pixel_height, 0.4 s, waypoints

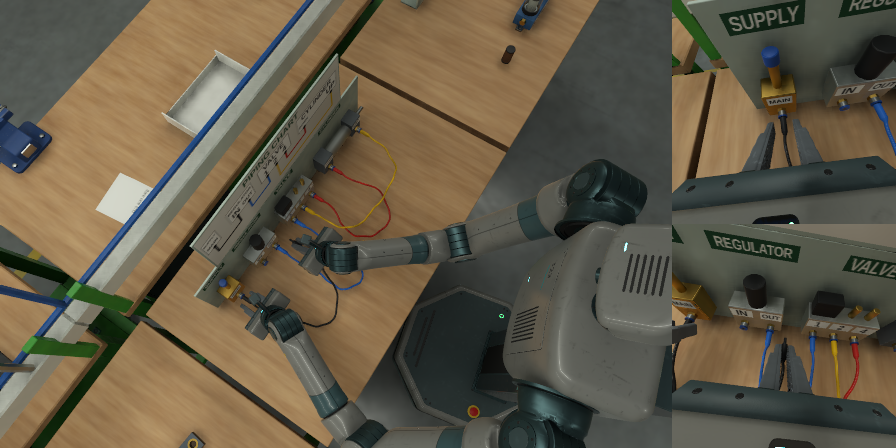R -168 1363 372, -53 77 35, 55 0 84, 11. L -311 1392 208, -54 76 36, 55 0 83, 34. Base. Camera 1467, -4 95 30, 100 4 0

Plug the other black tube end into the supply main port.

R290257100500500500489 L247316112500500500500
